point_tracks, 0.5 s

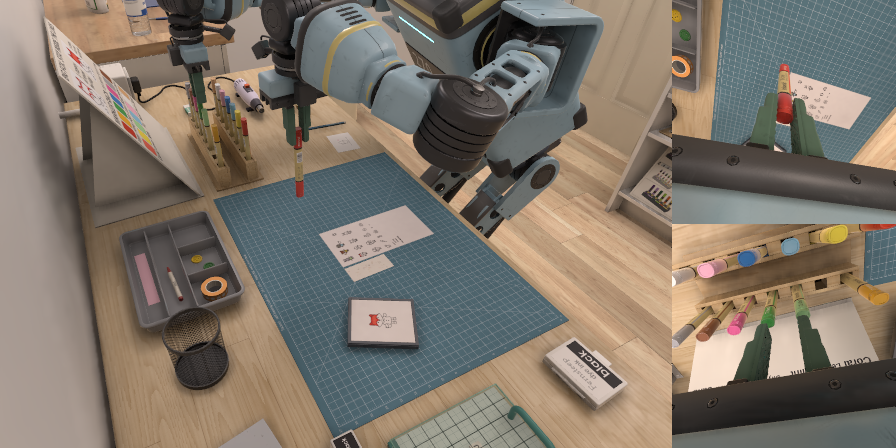R -311 -294 1057, -1 76 65, 45 58 -67, 29. L -69 -158 836, -1 76 65, 85 -34 41, 15. Base. Camera 652, 1 -76 -65
0: (187.7, 39.6, 0.978)
1: (195.3, 89.1, 1.073)
2: (200.8, 97.6, 1.040)
10: (293.5, 69.5, 0.758)
11: (305.2, 132.2, 0.843)
12: (288.0, 137.2, 0.829)
base: (0.000, 0.000, 0.000)

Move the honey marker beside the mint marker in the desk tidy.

0: (199.6, 57.8, 0.916)
1: (206.6, 108.6, 1.011)
2: (212.7, 118.4, 0.978)
10: (293.5, 69.6, 0.758)
11: (301.6, 133.3, 0.840)
12: (291.6, 136.2, 0.832)
